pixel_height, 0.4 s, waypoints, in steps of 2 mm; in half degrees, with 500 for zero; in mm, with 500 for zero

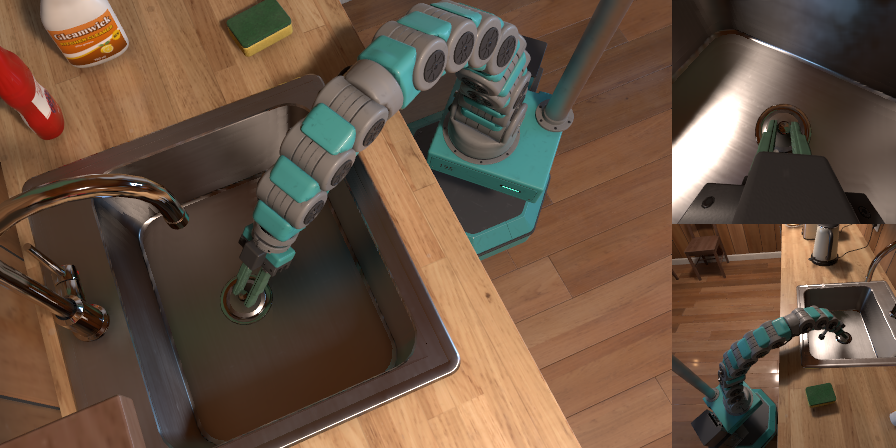R -192 1008 279, -41 81 -41, -70 0 71, 19. Camera 1775, -4 93 37, 100 4 0

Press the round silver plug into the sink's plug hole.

R244293383501500499517
